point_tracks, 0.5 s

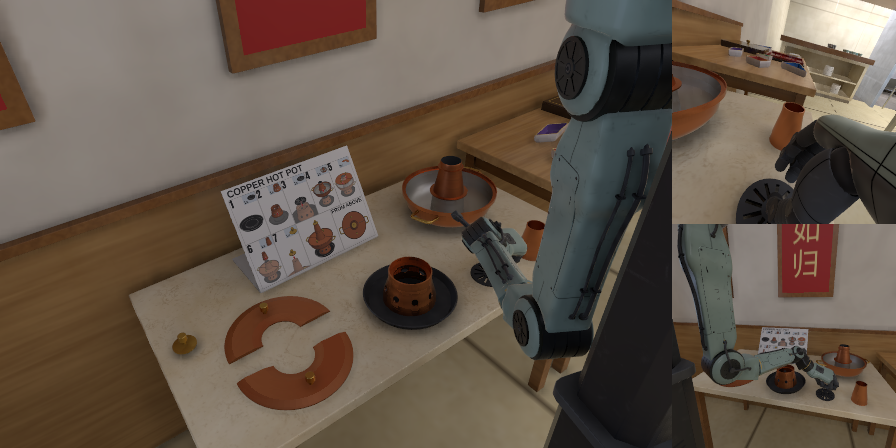R 429 94 1301, -1 54 84, 91 -35 23, 32, tips 20 33 148, 31 87 150, 8 82 149, -13 48 80. Base. Camera 911, -6 -82 -57
0: (505.6, 234.5, 1.200)
1: (484.1, 260.7, 1.295)
2: (499.9, 253.8, 1.307)
3: (0.020, 0.033, 0.148)
4: (0.031, 0.087, 0.150)
5: (0.008, 0.082, 0.149)
6: (-0.013, 0.048, 0.080)
base: (0.000, 0.000, 0.000)

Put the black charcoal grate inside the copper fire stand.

0: (504.2, 243.8, 1.217)
1: (482.5, 269.3, 1.311)
2: (499.4, 261.9, 1.324)
3: (0.020, 0.028, 0.148)
4: (0.031, 0.084, 0.150)
5: (0.008, 0.084, 0.150)
6: (-0.014, 0.048, 0.080)
